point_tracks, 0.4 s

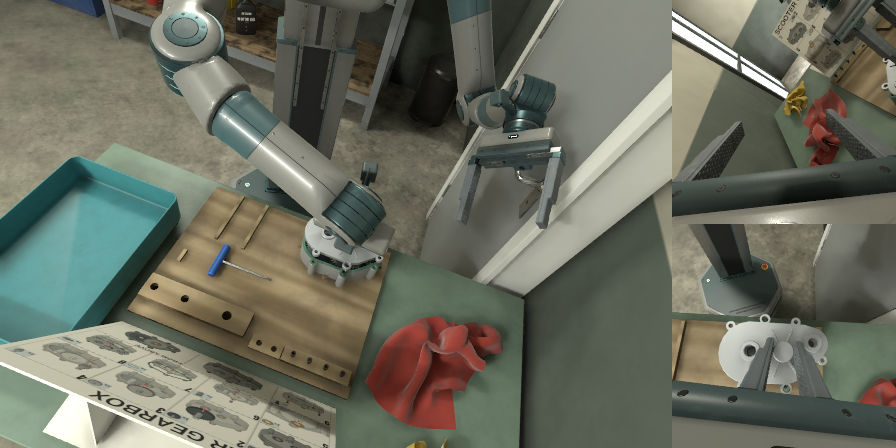R 36 26 804, 5 15 99, 90 42 -11, 32. L 282 -10 686, -34 90 -28, -68 -3 73, 128. Base. Camera 757, 18 -58 -79
0: (352.8, 227.4, 0.685)
1: (341.3, 230.3, 0.807)
2: (364.4, 241.3, 0.801)
10: (513.5, 158.0, 0.720)
11: (459.4, 216.4, 0.740)
12: (544.2, 218.3, 0.632)
base: (0.000, 0.000, 0.000)

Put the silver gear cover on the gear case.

0: (351.9, 231.1, 0.692)
1: (347.5, 236.1, 0.812)
2: (356.5, 240.4, 0.810)
10: (513.5, 157.8, 0.720)
11: (459.4, 216.3, 0.740)
12: (544.2, 218.2, 0.632)
